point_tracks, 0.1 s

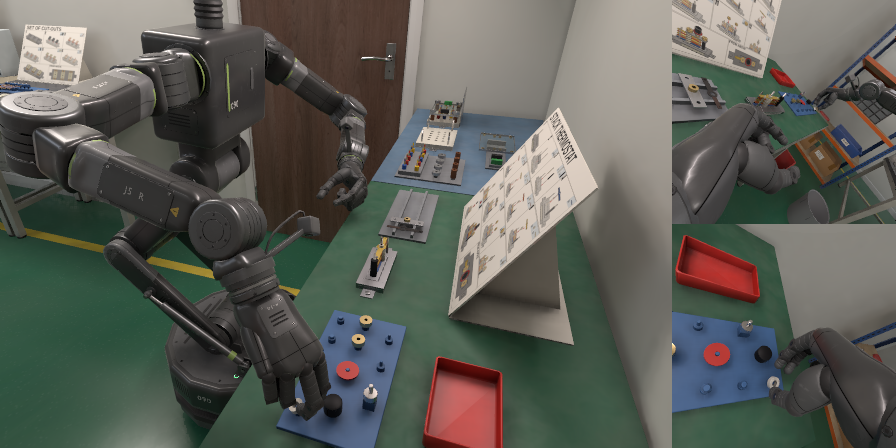R -47 209 530, -1 87 49, 64 39 -67, 25, tips 15 27 124, 24 66 126, 6 67 125, -10 40 66, -21 39 60. L -13 -58 947, -67 53 -52, -73 -35 59, 19, tips 15 -23 125, 15 -71 125, 6 -44 74, -10 -40 66, -21 -39 60. Base. Camera 491, 1 -87 -50
0: (293.0, 317.0, 0.471)
1: (287.0, 378.7, 0.545)
2: (307.6, 401.9, 0.515)
3: (0.015, 0.027, 0.124)
4: (0.024, 0.066, 0.126)
5: (0.006, 0.067, 0.125)
6: (-0.010, 0.040, 0.066)
7: (-0.021, 0.039, 0.060)
10: (363.4, 171.9, 1.009)
11: (323.0, 194.3, 0.958)
12: (335.8, 199.9, 0.935)
13: (0.015, -0.023, 0.125)
14: (0.015, -0.071, 0.125)
15: (0.006, -0.044, 0.074)
16: (-0.010, -0.040, 0.066)
17: (-0.021, -0.039, 0.060)
base: (0.000, 0.000, 0.000)

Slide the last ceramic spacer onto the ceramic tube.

0: (292.4, 318.5, 0.472)
1: (286.5, 379.8, 0.547)
2: (307.0, 403.0, 0.517)
4: (0.024, 0.067, 0.126)
7: (-0.021, 0.039, 0.059)
10: (363.4, 171.9, 1.009)
11: (322.9, 194.3, 0.958)
12: (335.8, 199.9, 0.935)
14: (0.014, -0.071, 0.125)
15: (0.006, -0.044, 0.075)
16: (-0.010, -0.041, 0.066)
